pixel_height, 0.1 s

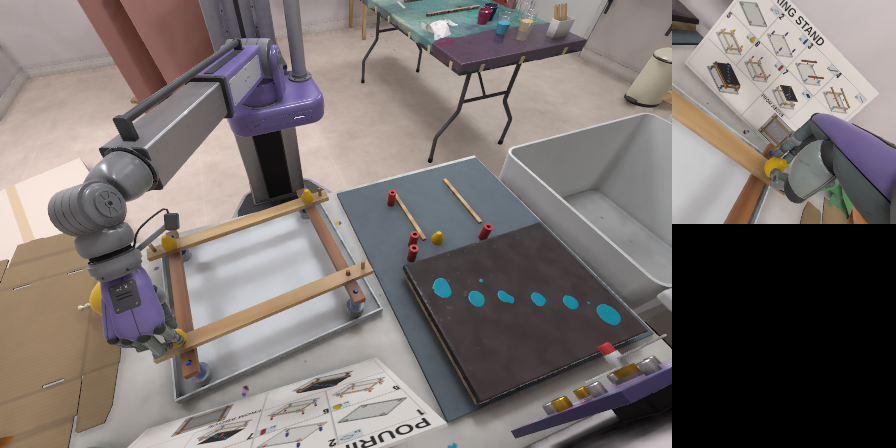R -285 506 198, 0 100 0, 41 0 -91, 14, tips 15 32 121, 23 61 122, 6 61 122, -9 30 71, -18 31 64. Base. Camera 639, -2 76 64, 100 3 0

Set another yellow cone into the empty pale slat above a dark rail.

R171332137500500500486t501505498i499497499m500498499r500500499l501500501 B500500500
